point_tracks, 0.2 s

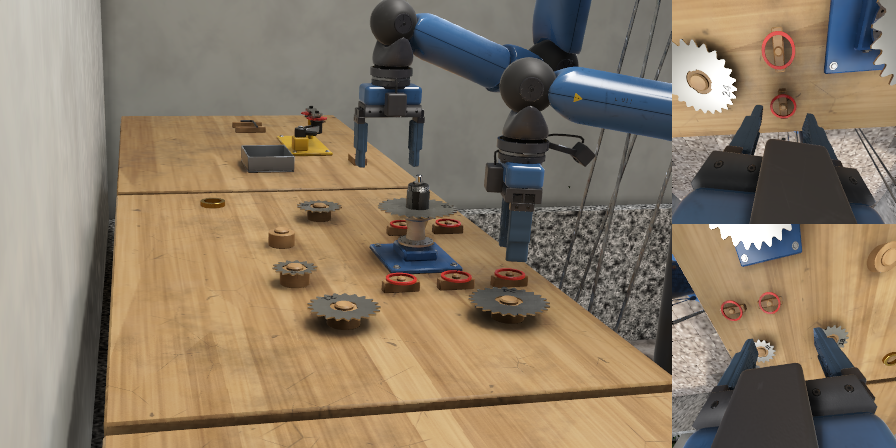R 86 -109 1513, -3 96 28, -98 3 -20, 81. L 249 30 1272, -4 96 27, 4 -27 96, 59. Base. Camera 430, 3 -96 -27
0: (389.5, 85.6, 1.480)
1: (415.5, 157.2, 1.523)
2: (356.8, 158.1, 1.503)
10: (520.1, 160.6, 1.239)
11: (508.2, 236.5, 1.310)
12: (516.4, 252.9, 1.234)
base: (0.000, 0.000, 0.000)

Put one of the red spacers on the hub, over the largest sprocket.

0: (389.4, 85.6, 1.480)
1: (415.4, 157.2, 1.524)
2: (356.7, 158.1, 1.503)
10: (519.4, 164.5, 1.240)
11: (507.6, 240.1, 1.311)
12: (515.7, 256.7, 1.235)
